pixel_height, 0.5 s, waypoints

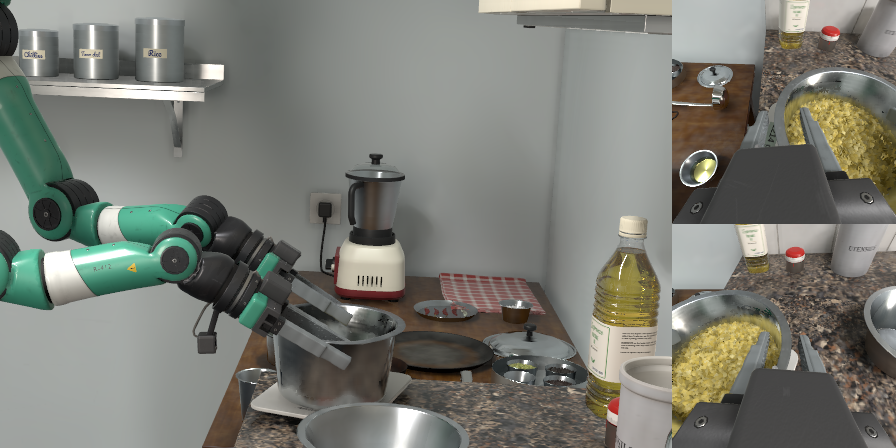R 22 425 1320, 86 50 5, -2 14 -99, 36. L 27 423 1491, 86 50 -10, -4 -14 -99, 39. Base. Camera 683, 1 19 98, 100 -4 0

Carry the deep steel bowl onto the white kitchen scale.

R339345265499500498510 L341308266501500497508 B500500500
